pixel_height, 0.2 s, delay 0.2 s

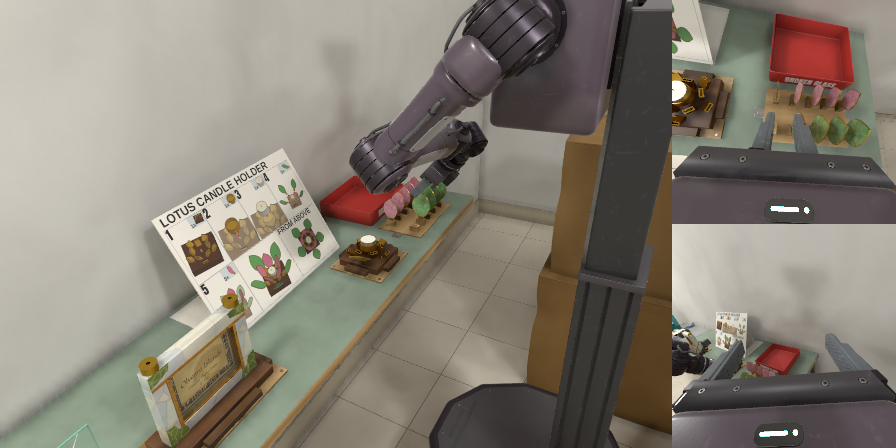R 438 316 1518, -99 12 -4, -3 13 99, 110. L 168 583 1210, -51 76 41, 53 -9 84, 24. Base. Camera 713, -4 48 87, 100 9 0

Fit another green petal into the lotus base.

R496052396500500500500 L422185126494500509500
